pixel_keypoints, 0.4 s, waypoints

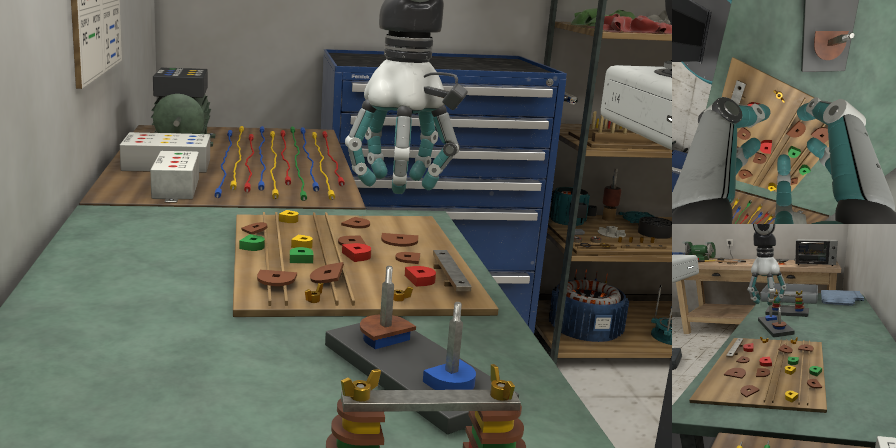R 82 -65 1068, -5 95 30, -93 -16 34, 63, tips 0 -40 147, 37 -12 147, 23 32 147, -23 32 147, -37 -12 146. Base. Camera 451, 4 -95 -31

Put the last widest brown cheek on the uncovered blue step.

R572279630591405628542395625t500500500i500500500m501501501r500500500l499500500 B500500500
